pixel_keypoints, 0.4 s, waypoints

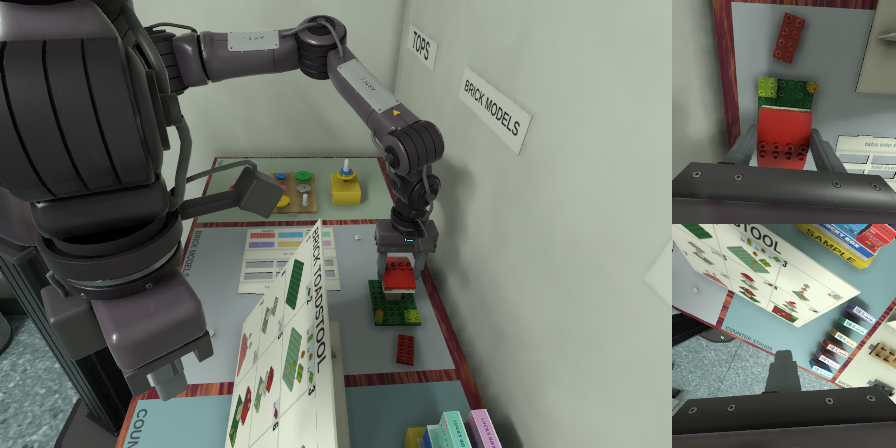R -129 120 303, -4 81 59, 62 48 -62, 0. L 128 100 800, -4 80 59, -100 -1 -7, 62. Base. Camera 642, 4 -80 -59

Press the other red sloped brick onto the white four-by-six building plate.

R292556501328712505339746496 L570501500539571500583571501 B500500500
